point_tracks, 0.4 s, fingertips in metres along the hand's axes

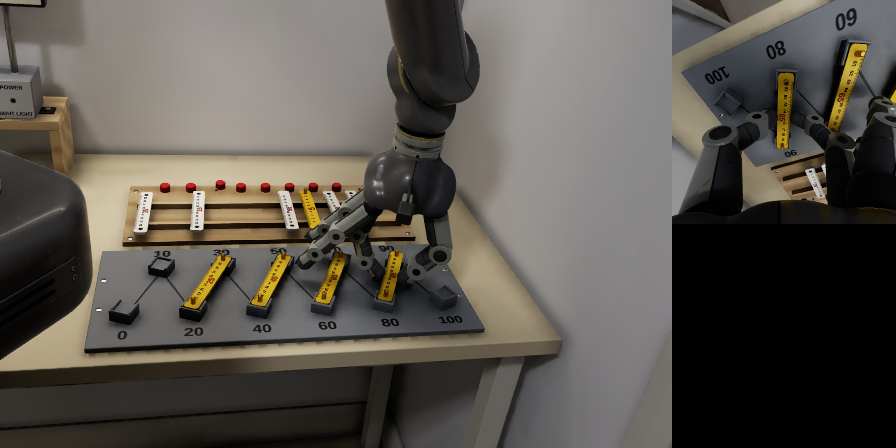R 75 61 895, -12 85 51, -97 -22 13, 15, tips 0 -20 175, 30 113 166, 0 18 178, -30 117 164. Camera 520, 10 -86 -50
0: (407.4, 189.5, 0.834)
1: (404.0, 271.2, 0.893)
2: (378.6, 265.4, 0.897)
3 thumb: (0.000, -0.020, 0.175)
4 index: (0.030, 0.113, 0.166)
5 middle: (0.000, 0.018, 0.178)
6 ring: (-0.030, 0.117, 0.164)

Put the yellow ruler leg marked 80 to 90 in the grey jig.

0: (407.4, 187.7, 0.833)
1: (407.0, 270.3, 0.891)
2: (375.7, 263.1, 0.896)
3 thumb: (0.000, -0.025, 0.176)
4 index: (0.030, 0.114, 0.166)
5 middle: (0.000, 0.022, 0.178)
6 ring: (-0.030, 0.118, 0.163)
